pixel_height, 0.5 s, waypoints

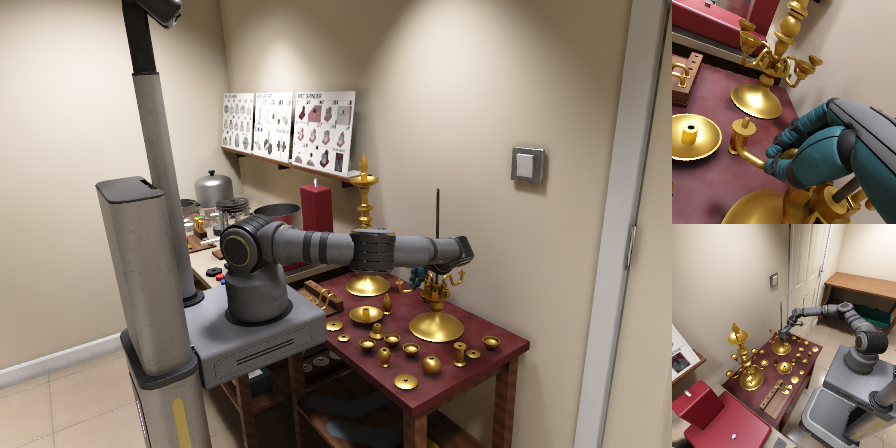R 190 561 1154, -37 92 16, -2 -18 98, 1, tips 13 34 104, 19 45 105, 5 49 105. Base. Camera 704, -2 31 95, 100 6 0

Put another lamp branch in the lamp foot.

R415284141500500505499t500508497i500497499m499494498 B500500500
